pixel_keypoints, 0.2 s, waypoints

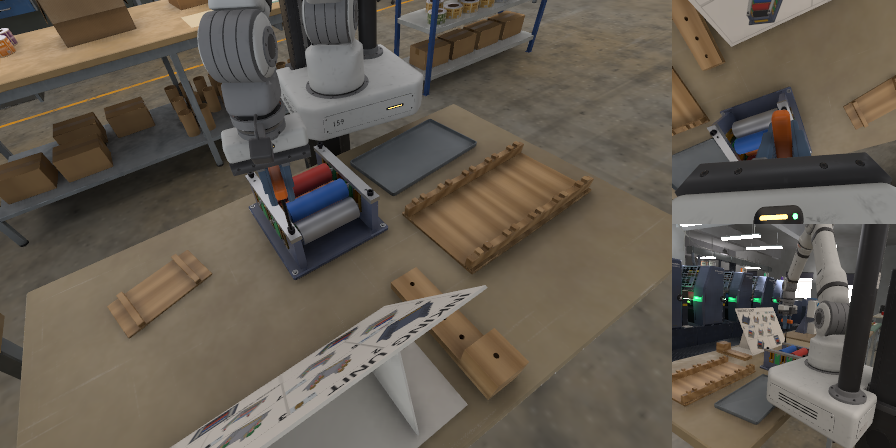R -87 -47 540, 9 67 74, -95 27 -13, 17. Base. Camera 552, -9 -68 -73

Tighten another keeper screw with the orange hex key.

R425357501450455492439454508 B500500500
